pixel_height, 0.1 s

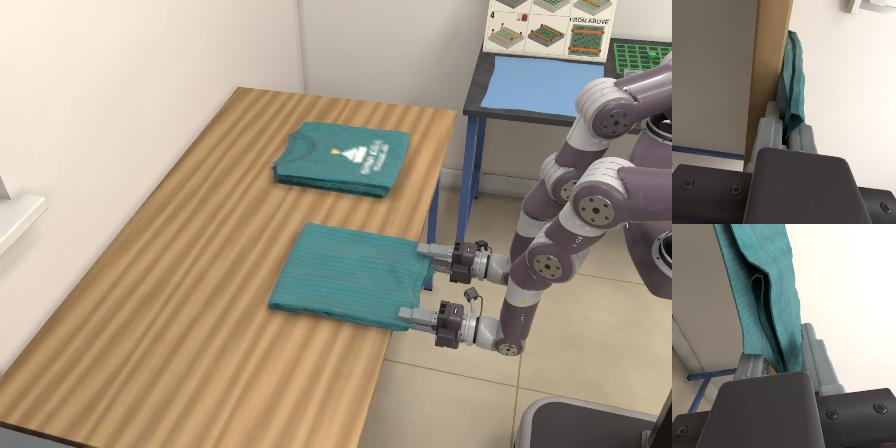R 158 1084 1155, -96 0 30, 0 -100 -1, 32. L 101 1080 959, -96 0 28, 0 -100 0, 10. Base. Camera 1090, -3 65 76, 100 4 0

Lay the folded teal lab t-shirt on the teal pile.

R421254006500500500497 L403316010500500500497 B500500500
